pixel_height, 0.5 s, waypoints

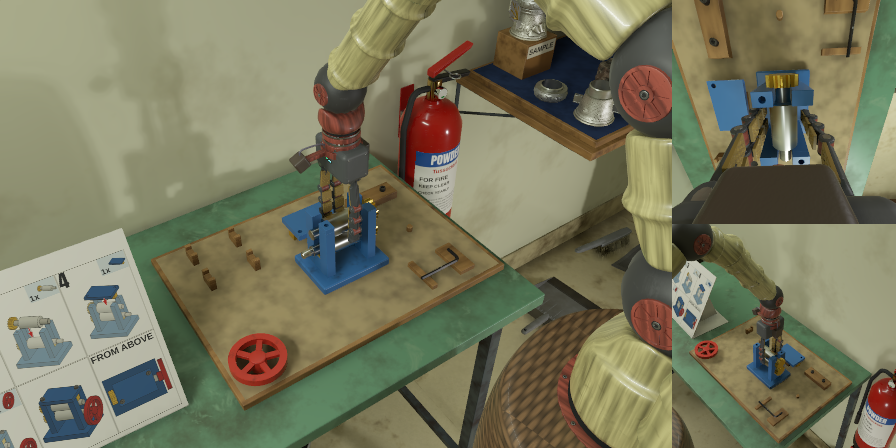R -1 763 887, 0 100 0, 55 0 -83, 54. Base. Camera 880, -1 65 76, 100 2 0

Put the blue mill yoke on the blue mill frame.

R339190184500500500530 B500500500
